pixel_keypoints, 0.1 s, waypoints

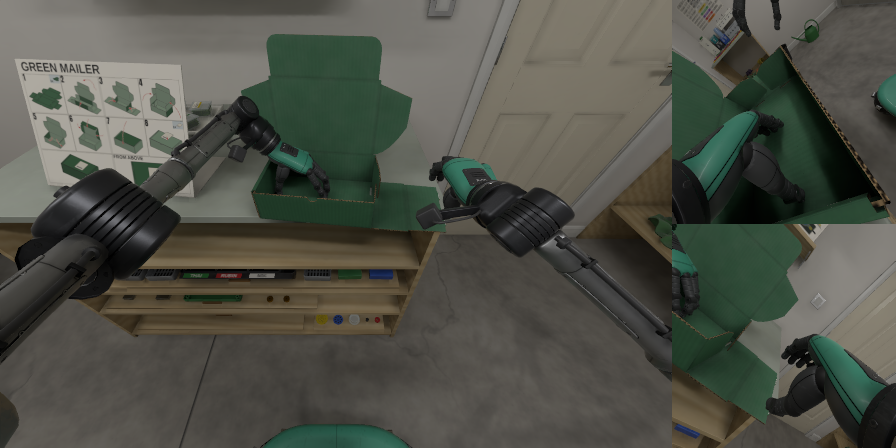R 203 -57 502, 2 23 97, -3 -97 24, 66, tips 15 7 125, 21 88 125, 4 87 125, -13 87 121, -28 89 109. L -87 -76 646, 3 68 73, -100 -2 6, 96, tips 13 10 123, 21 -106 124, 4 -106 126, -13 -107 122, -28 -104 102. Base. Head 0 39. Camera 1292, 0 -69 -73

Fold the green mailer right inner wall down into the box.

R635470545608516550605459529t500499500i501500500m500499500r500500500 L460404525444463516484466523t500497500i500500500m502507502r500500500l500500500 B501500500
